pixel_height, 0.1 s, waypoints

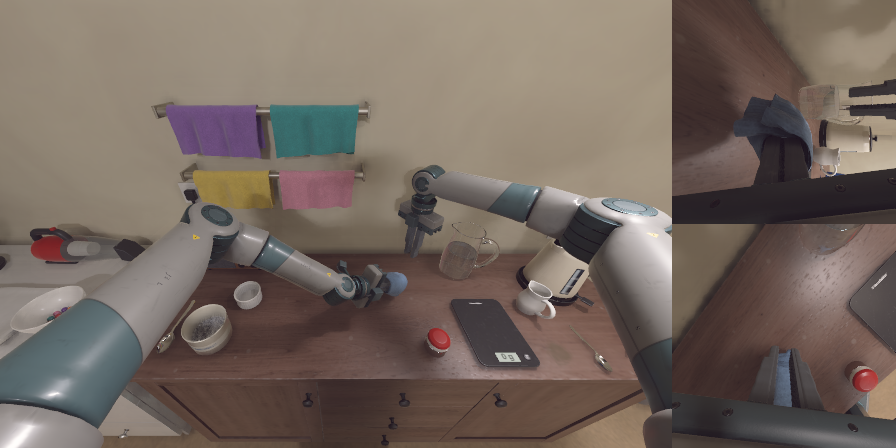R 253 512 565, 0 100 0, 54 0 -84, 16. L 200 602 505, 75 46 47, 40 -89 23, 3. Base. Head 0 35. Camera 802, 0 58 82, 100 0 0

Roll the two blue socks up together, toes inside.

R405254268500500500500 L390286165481486481501 B501499500 E499500
